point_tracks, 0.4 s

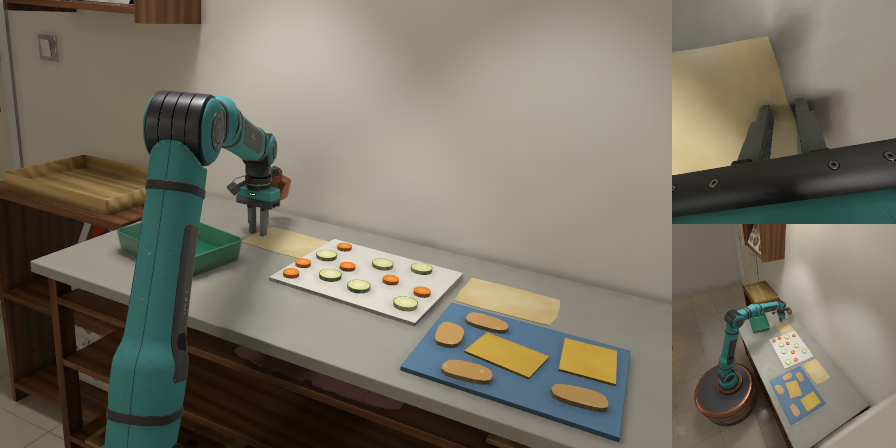R -211 16 1671, -5 94 33, -88 -20 44, 25. Camera 600, 7 -94 -33
0: (257.3, 186.3, 1.632)
1: (263.9, 230.7, 1.661)
2: (250.3, 227.4, 1.681)

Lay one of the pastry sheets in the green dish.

0: (258.4, 187.1, 1.631)
1: (262.9, 230.9, 1.663)
2: (254.6, 229.1, 1.675)
